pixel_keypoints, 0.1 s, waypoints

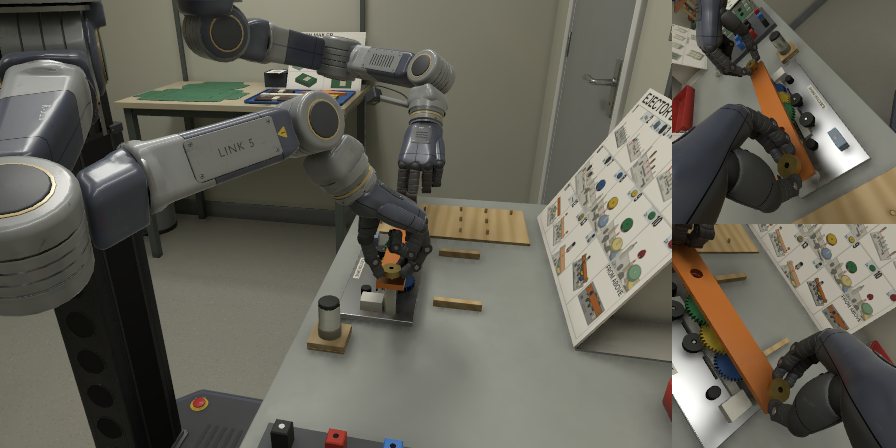R 75 59 685, 1 91 42, 97 -11 21, 19, tips 14 30 124, 23 64 125, 6 64 125, -10 41 57, -22 41 51. L 132 -39 896, 2 91 41, 26 -40 88, 20, tips 16 -30 124, 23 -66 125, 6 -64 125, -10 -42 56, -22 -42 51. Base. Camera 426, -2 -91 -42

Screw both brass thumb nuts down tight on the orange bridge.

R555438503544559515562565489t503511497i499495498m500495498r500501499l500501499 L576368498578463487568469510t498490497i499506498m500506498r500499500l500500500 B500501500
